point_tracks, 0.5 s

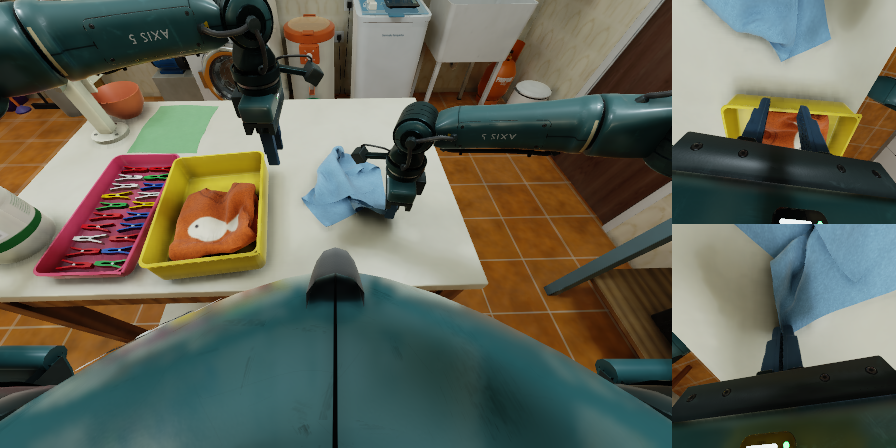R 120 -27 559, -2 58 81, 13 -81 58, 2. L -117 -141 484, 0 58 81, -1 81 -58, 36. Base. Head 0 55. Camera 1356, 0 -57 -82
0: (401.8, 170.2, 0.461)
1: (389.0, 214.5, 0.553)
2: (389.0, 206.9, 0.565)
10: (259.1, 86.2, 0.386)
11: (272.1, 159.7, 0.468)
12: (276.4, 140.9, 0.500)
base: (0.000, 0.000, 0.000)
head: (-0.002, 0.960)

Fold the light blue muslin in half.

0: (432.3, 172.8, 0.458)
1: (415.7, 216.7, 0.550)
2: (413.4, 209.5, 0.561)
10: (300.8, 131.0, 0.415)
11: (311.0, 192.3, 0.497)
12: (304.1, 173.5, 0.528)
head: (-0.003, 0.959)
